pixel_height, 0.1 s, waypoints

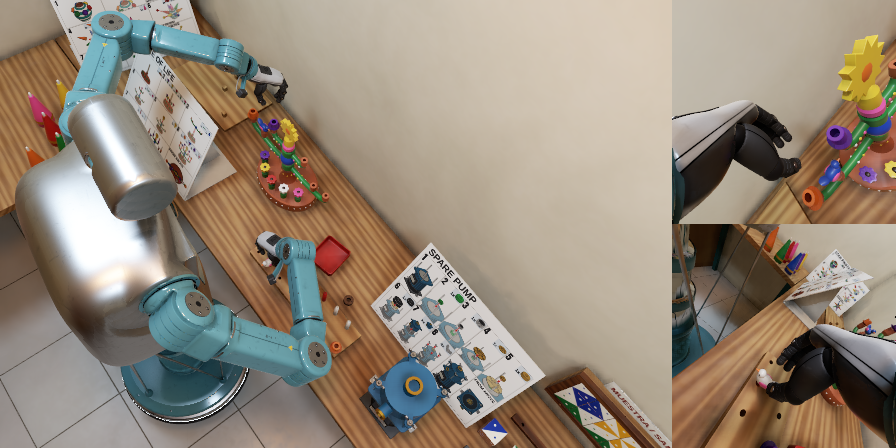R -50 1441 617, 0 100 0, -63 0 78, 31, tips 15 24 124, 21 70 125, 4 70 126. L -66 1269 1037, 1 100 -1, -91 0 -42, 29, tips 15 -25 124, 21 -69 126, 4 -69 125. Base. Camera 1532, 9 89 45, 100 -10 0

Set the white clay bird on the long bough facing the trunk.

R268257075500502500501t500499500i500500500m500500500 L270098263500500500501t500500500i500500500m500500500 B500501500
